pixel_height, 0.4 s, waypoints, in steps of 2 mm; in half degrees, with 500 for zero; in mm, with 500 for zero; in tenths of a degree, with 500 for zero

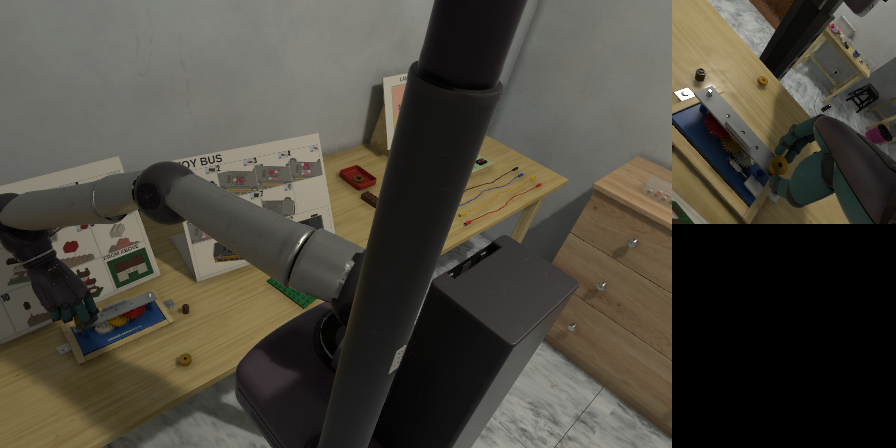R -408 786 612, 0 100 -1, 83 -1 -56, 24, tips 15 28 124, 24 68 125, 6 66 125, -10 43 56, -22 41 51. Base. Camera 1621, 9 61 79, 99 -14 0

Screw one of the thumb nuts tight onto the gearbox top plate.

R078316417500500500513t500492500i500505500m500506500r500497507l501498507 B500500500
